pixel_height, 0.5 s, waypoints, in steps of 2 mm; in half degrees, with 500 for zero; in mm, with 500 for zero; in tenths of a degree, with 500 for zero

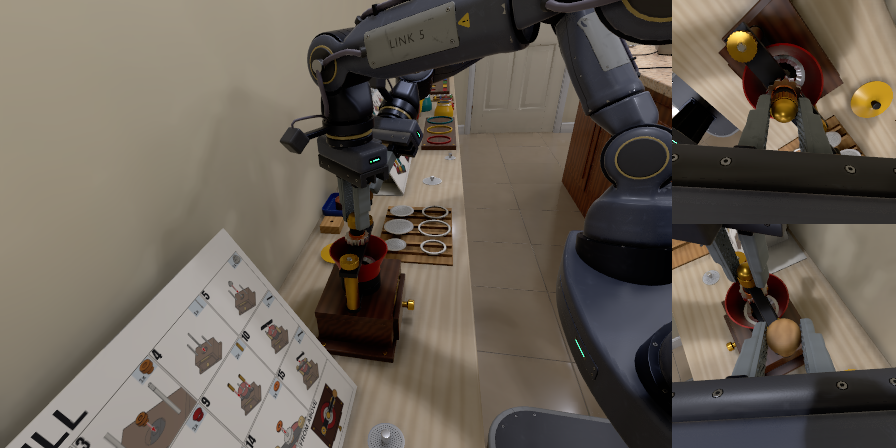R 27 266 598, -47 64 -60, -79 0 62, 29. L 4 280 506, 0 100 0, -53 0 85, 24. Base. Camera 1285, -5 50 87, 100 9 0

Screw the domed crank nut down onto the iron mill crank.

R365182510500500500488 L355218500500629500491 B500500500
